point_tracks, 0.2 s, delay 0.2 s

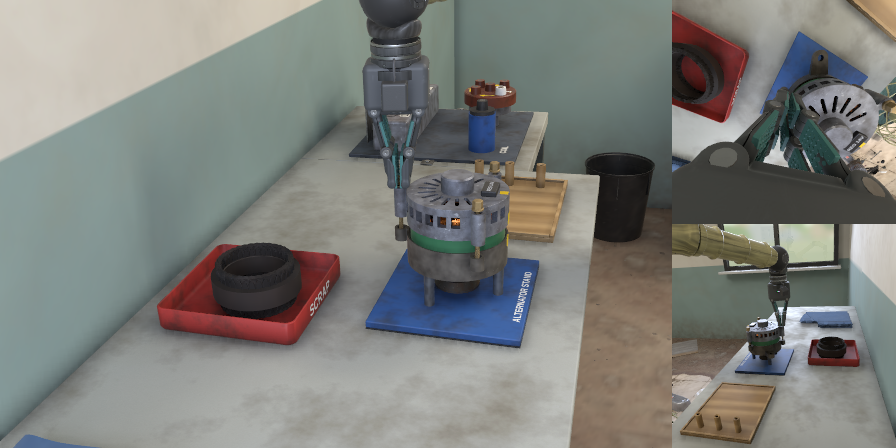R 84 -72 1051, 6 91 41, 99 0 -15, 3. Camera 1318, -6 -91 -41
0: (395.7, 80.2, 1.002)
1: (389.8, 169.1, 1.053)
2: (407.2, 169.0, 1.049)

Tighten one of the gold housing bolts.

0: (395.5, 80.3, 1.002)
1: (385.1, 169.0, 1.055)
2: (412.9, 168.9, 1.048)
